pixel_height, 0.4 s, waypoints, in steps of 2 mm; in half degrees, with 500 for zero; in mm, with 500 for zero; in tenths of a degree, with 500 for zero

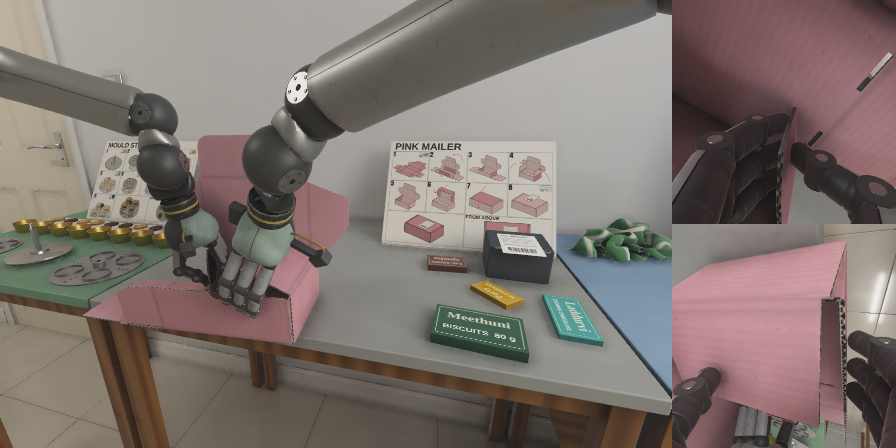R -125 242 488, -26 84 48, -36 38 -85, 101, tips 0 -60 144, 23 58 147, 0 58 147, -23 58 147. L -251 300 595, 14 97 19, -96 18 -22, 0, tips 0 12 140, 23 -3 147, 0 -2 144, -23 0 144. Base. Camera 1121, -1 31 95, 100 2 0

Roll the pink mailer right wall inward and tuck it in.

R264276435479490493499t500501500i500500500m500499500r500497500 L211280407498500500500t500481491i500516491m500512494r500511494 B500500500
